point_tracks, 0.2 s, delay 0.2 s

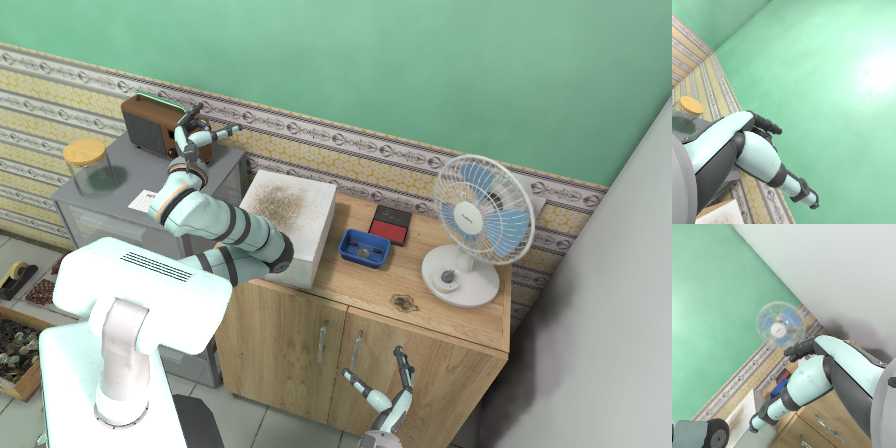R 62 227 749, -44 -68 59, 89 -23 40, 81, tips 13 -10 103, 18 89 104, 3 90 105. L -214 -192 824, 61 -64 47, 79 48 -38, 60, tips 13 11 103, 13 -89 104, 5 -36 64. Camera 953, 8 -70 -70
0: (412.5, 431.5, 0.678)
1: (346.0, 373.1, 0.729)
2: (398.7, 351.7, 0.769)
3: (0.013, -0.010, 0.103)
4: (0.018, 0.089, 0.104)
5: (0.003, 0.090, 0.105)
10: (163.6, 154.2, 0.768)
11: (231.7, 125.1, 0.809)
12: (200.8, 107.8, 0.839)
13: (0.013, 0.011, 0.103)
14: (0.013, -0.089, 0.104)
15: (0.005, -0.036, 0.064)

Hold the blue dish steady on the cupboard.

0: (414.7, 413.4, 0.696)
1: (355.1, 358.2, 0.757)
2: (394.1, 340.8, 0.784)
3: (0.013, 0.007, 0.104)
4: (0.018, 0.072, 0.106)
5: (0.003, 0.072, 0.105)
10: (186.7, 134.8, 0.764)
11: (249.7, 100.4, 0.801)
12: (221.8, 83.4, 0.819)
13: (0.013, 0.000, 0.102)
14: (0.013, -0.078, 0.102)
15: (0.005, -0.037, 0.062)
